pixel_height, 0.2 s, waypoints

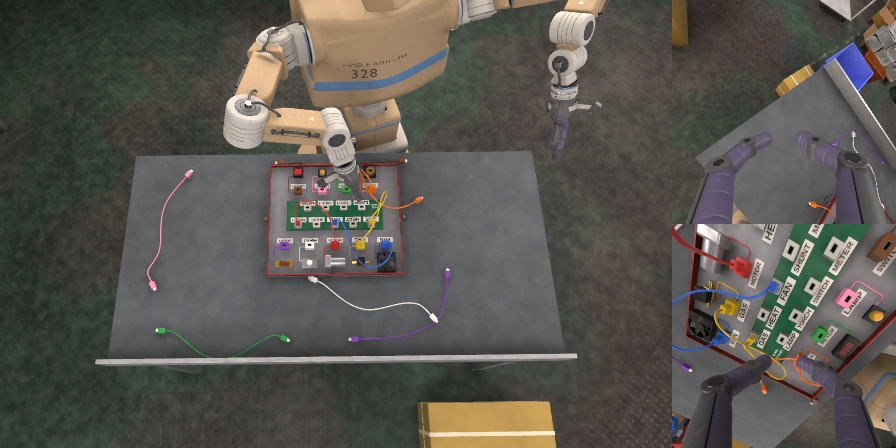R 46 1303 571, 19 98 -7, -42 14 90, 27, tips 0 -22 146, 0 22 147. L 576 1154 624, 15 81 -57, -55 -41 -73, 27, tips 0 22 146, 0 -22 147. Base. Camera 1437, 0 94 34, 100 0 0

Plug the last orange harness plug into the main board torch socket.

R353190134500500500499t500500500i500500500 L557148283500500500501t500500500i500500500 B500500559
